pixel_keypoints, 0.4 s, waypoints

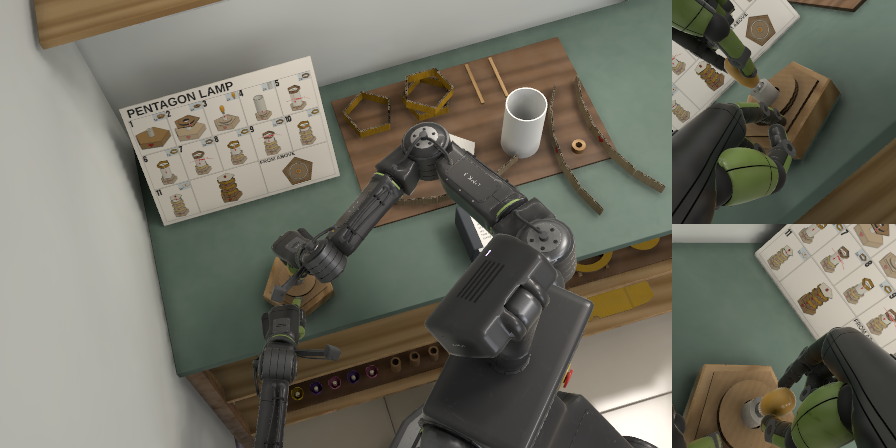R -89 92 1810, 7 43 90, -67 -65 36, 15, tips 16 27 123, 15 68 125, 7 45 70, -10 42 62, -21 40 56. L -84 222 1822, 9 31 95, 9 94 -32, 0, tips 32 -78 94, 29 -110 121, 6 -40 64, -10 -37 58, -22 -37 55. Base. Camera 1740, -9 -46 -88

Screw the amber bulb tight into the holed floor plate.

R450530500460570501453558499t484509500i516492500m500500499r500500500l500500499 L451639503460666502459652502t501500500i500505502m500501500r500500500l500500500 B500500500
